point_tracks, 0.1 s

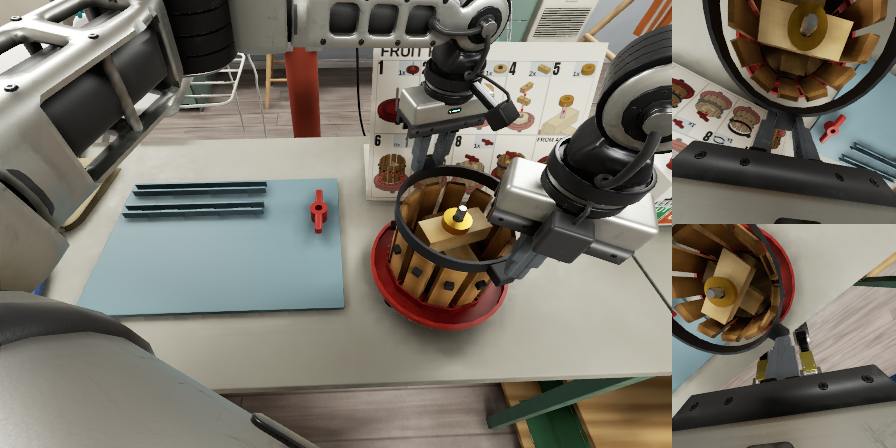R 203 46 366, 0 62 78, 90 34 -27, 0. L 143 -96 512, 0 62 78, -96 22 -18, 23. Base. Head 26 52. Camera 522, 0 -62 -78
0: (579.3, 189.1, 0.272)
1: (507.3, 261.0, 0.368)
2: (526.1, 267.7, 0.363)
10: (447.2, 90.1, 0.418)
11: (413.7, 164.5, 0.508)
12: (438.8, 159.3, 0.516)
base: (0.000, 0.000, 0.000)
head: (0.449, 0.901)

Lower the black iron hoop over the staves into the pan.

0: (564.3, 197.5, 0.286)
1: (498.9, 264.2, 0.383)
2: (516.9, 270.6, 0.378)
10: (445.9, 94.6, 0.422)
11: (419.8, 166.4, 0.515)
12: (431.3, 164.0, 0.518)
